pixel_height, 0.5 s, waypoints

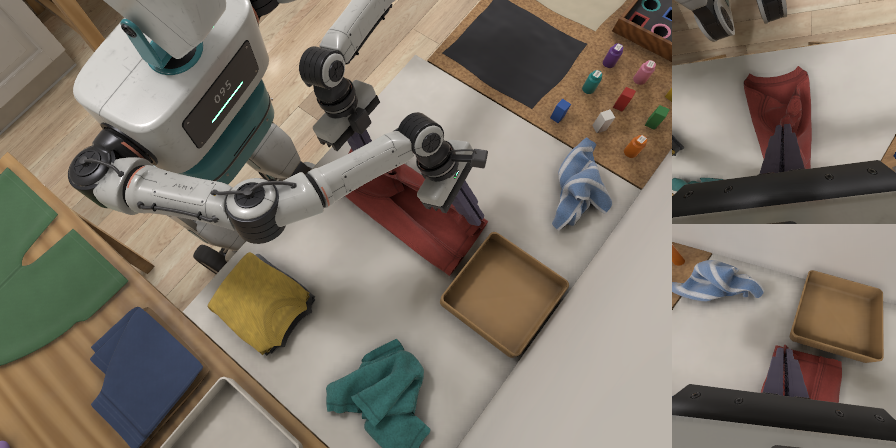R 178 1023 387, 45 86 -26, -51 1 -86, 4. L -27 987 503, 27 94 -22, 63 0 78, 3. Base. Camera 1065, -9 93 35, 100 10 0

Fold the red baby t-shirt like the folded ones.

R469224030500510502502 L359182038498500498497 B501500500
